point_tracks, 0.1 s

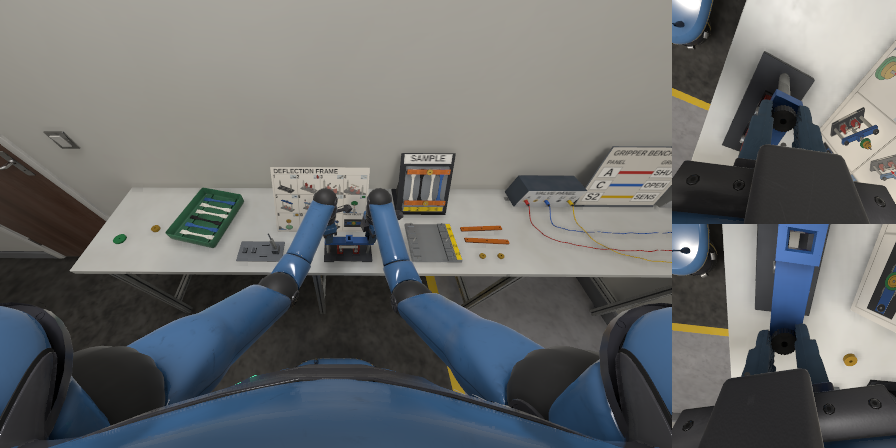R 138 54 906, 0 59 81, -31 -77 56, 24. L -33 54 906, 0 59 81, -30 -77 56, 24. Base. Head 0 54. Camera 897, 0 -59 -81
0: (373.7, 218.3, 0.809)
1: (371.7, 241.0, 0.893)
2: (367.4, 232.1, 0.918)
10: (325.6, 218.4, 0.808)
11: (325.1, 232.1, 0.918)
12: (328.3, 241.1, 0.893)
base: (0.000, 0.000, 0.000)
head: (0.001, 0.942)

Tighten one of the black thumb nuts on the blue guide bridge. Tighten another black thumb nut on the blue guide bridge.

0: (373.5, 218.4, 0.809)
1: (369.2, 238.7, 0.900)
2: (369.5, 234.5, 0.912)
10: (325.8, 218.6, 0.808)
11: (327.2, 234.7, 0.911)
12: (326.4, 238.8, 0.900)
